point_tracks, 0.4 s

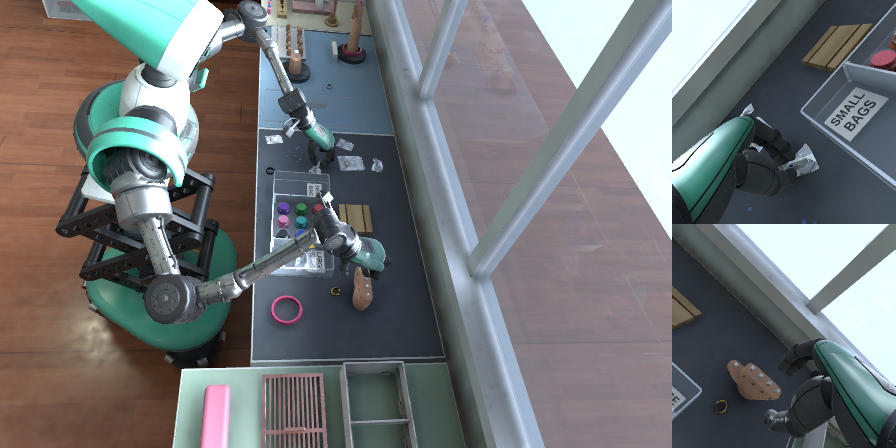R 54 104 1086, -15 61 78, 96 -11 27, 54, tips 15 12 124, 24 81 125, 7 81 125, -10 40 66, -21 39 60. L -53 -190 1488, -13 62 78, -96 -26 4, 7, tips 15 -35 125, 24 -57 126, 6 -56 126, -10 -40 66, -21 -39 60. Base. Camera 1827, 14 -61 -78
0: (369.6, 238.0, 0.992)
1: (343.4, 270.9, 1.076)
2: (374.1, 266.4, 1.095)
3: (0.015, 0.012, 0.124)
4: (0.024, 0.081, 0.125)
5: (0.007, 0.081, 0.125)
6: (-0.010, 0.040, 0.066)
7: (-0.021, 0.039, 0.060)
10: (322.4, 132.8, 1.395)
11: (314.0, 161.0, 1.489)
12: (322.2, 163.2, 1.488)
13: (0.015, -0.035, 0.125)
14: (0.024, -0.057, 0.126)
15: (0.006, -0.056, 0.126)
16: (-0.010, -0.040, 0.066)
17: (-0.021, -0.039, 0.060)
base: (0.000, 0.000, 0.000)

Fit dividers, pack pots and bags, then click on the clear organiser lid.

0: (369.7, 238.1, 0.992)
1: (343.6, 270.9, 1.076)
2: (374.1, 266.5, 1.095)
10: (322.4, 133.0, 1.396)
11: (315.1, 161.4, 1.490)
12: (321.2, 163.1, 1.489)
13: (0.015, -0.042, 0.123)
14: (0.023, -0.054, 0.125)
15: (0.006, -0.051, 0.124)
16: (-0.010, -0.040, 0.062)
17: (-0.020, -0.039, 0.057)
